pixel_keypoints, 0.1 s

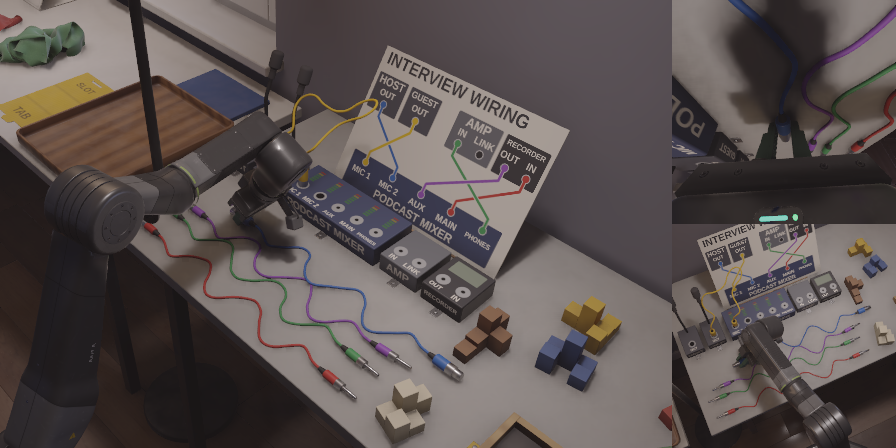R -181 -17 1491, -42 40 82, -68 46 -57, 18. Base. Camera 974, 4 -76 -65

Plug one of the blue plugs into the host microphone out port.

R428442497412479494405485501 B500500500
